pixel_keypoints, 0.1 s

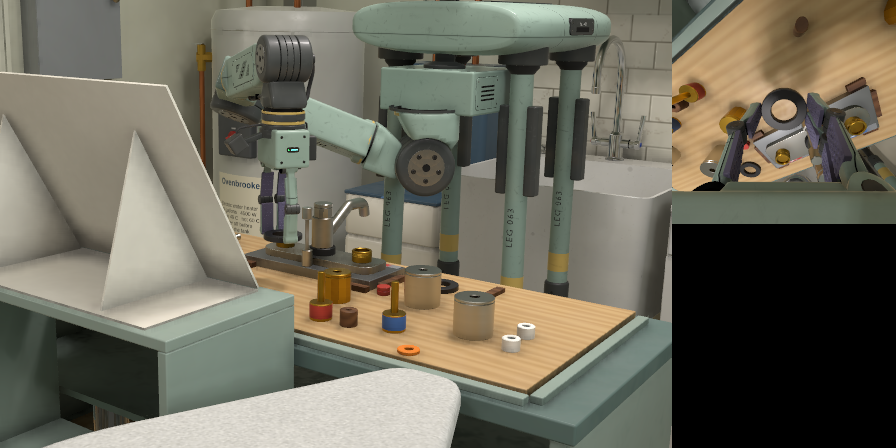R -79 4 1384, -2 98 21, -38 -20 90, 56. Camera 412, 2 -98 -22

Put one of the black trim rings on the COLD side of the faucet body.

R447337506452463508442450505
